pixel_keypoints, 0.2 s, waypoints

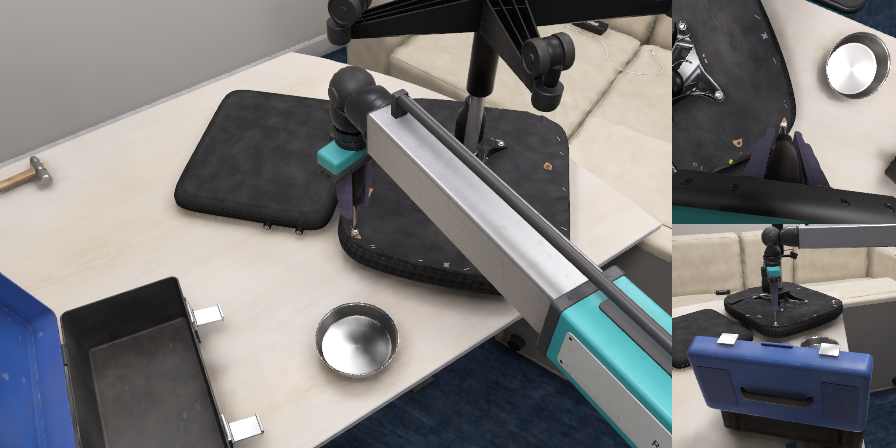R 35 -36 1232, 4 65 76, -71 55 -44, 32. Camera 1070, -3 -65 -76

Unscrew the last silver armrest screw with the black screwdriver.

R516401500522468493513472507
